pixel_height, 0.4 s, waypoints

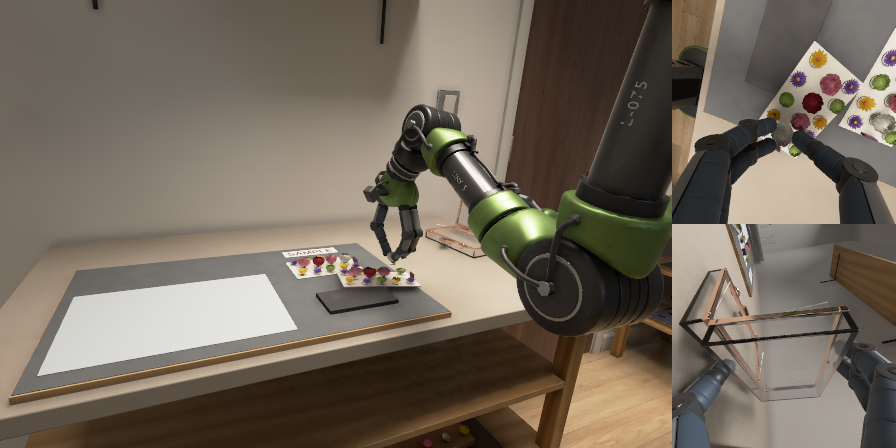R 458 258 1011, -99 -11 7, 11 -99 7, 104, tips 0 -61 146, 12 60 147, -12 60 147. L 122 253 711, 2 100 -9, -63 8 77, 15, tips 0 17 145, 12 -16 147, -12 -15 146. Base. Camera 337, 1 28 96, 100 -4 0

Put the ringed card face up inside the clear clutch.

R501217079500500500485t500512502i500490501m500489502 L356260085506446504486t500496498i500504498m500503498
